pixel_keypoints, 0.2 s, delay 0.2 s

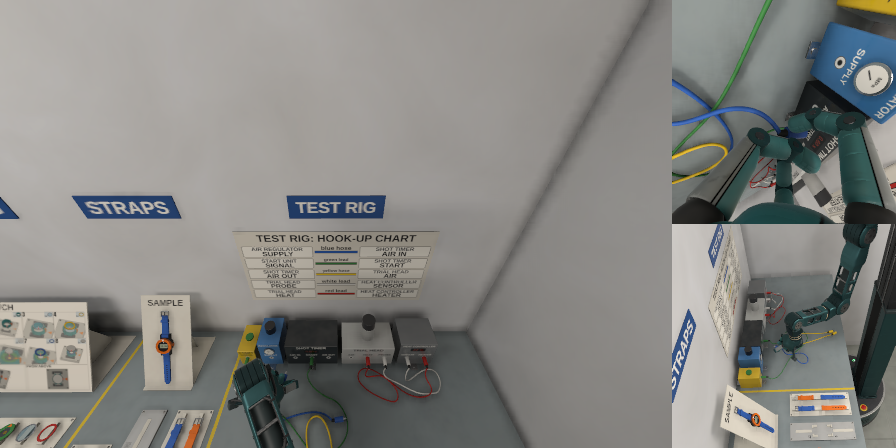R -163 499 697, 22 36 91, 29 -91 29, 22, tips 0 30 106, 12 7 137, -12 7 136. Base. Head 0 33. Camera 1668, 0 -84 -55

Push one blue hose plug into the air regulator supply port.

R418751531432737534433723529t500500501i486493490m513492491 B500500500
